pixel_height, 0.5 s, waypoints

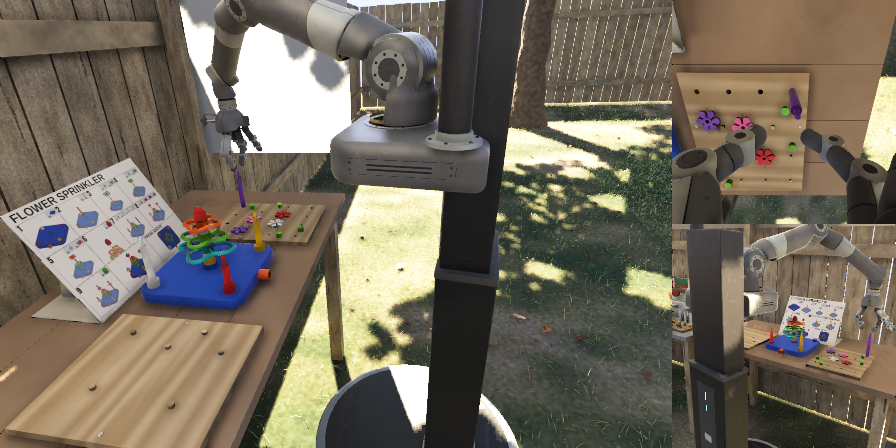R -356 384 1328, 1 100 -1, 23 1 97, 37, tips 0 -31 176, 30 124 157, 0 29 178, -30 125 157. Base. Camera 559, -2 43 90, 100 5 0

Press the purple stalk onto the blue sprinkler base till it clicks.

R238179103501500501501t500500500i500500500m500501500r500500500 B500500500
